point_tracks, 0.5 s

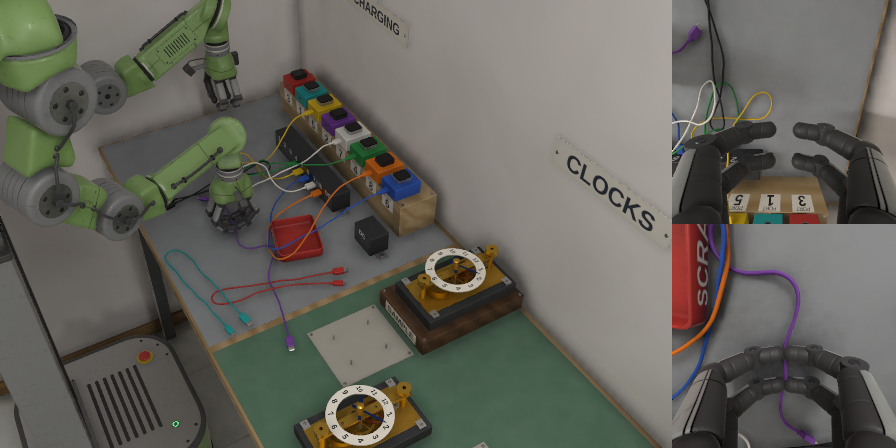R -239 2 1713, -4 75 66, -89 28 -37, 0, tips 18 -7 131, 18 7 131, -18 7 131, -18 -7 131. L -283 -302 1850, 0 74 68, -49 -59 64, 15, tips 18 16 131, 18 -16 131, -18 -16 130, -18 16 130. Base. Camera 1966, -1 -74 -68
0: (229.6, 183.8, 1.634)
1: (236.7, 222.9, 1.717)
2: (228.7, 225.3, 1.710)
3: (0.018, -0.007, 0.131)
4: (0.018, 0.007, 0.131)
5: (-0.018, 0.007, 0.131)
6: (-0.018, -0.007, 0.131)
10: (218.0, 61.1, 1.768)
11: (220.4, 99.9, 1.861)
12: (225.9, 106.7, 1.838)
13: (0.018, 0.016, 0.131)
14: (0.018, -0.016, 0.131)
15: (-0.018, -0.016, 0.130)
16: (-0.018, 0.016, 0.130)
base: (0.000, 0.000, 0.000)

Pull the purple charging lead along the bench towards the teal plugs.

0: (233.9, 211.7, 1.563)
1: (235.4, 252.9, 1.641)
2: (226.5, 254.4, 1.633)
3: (0.018, 0.001, 0.126)
4: (0.018, -0.005, 0.124)
5: (-0.018, -0.005, 0.124)
6: (-0.018, 0.005, 0.124)
10: (217.9, 61.2, 1.768)
11: (220.4, 99.9, 1.861)
12: (225.9, 106.7, 1.838)
13: (0.018, 0.015, 0.131)
14: (0.018, -0.015, 0.130)
15: (-0.018, -0.017, 0.130)
16: (-0.018, 0.017, 0.131)
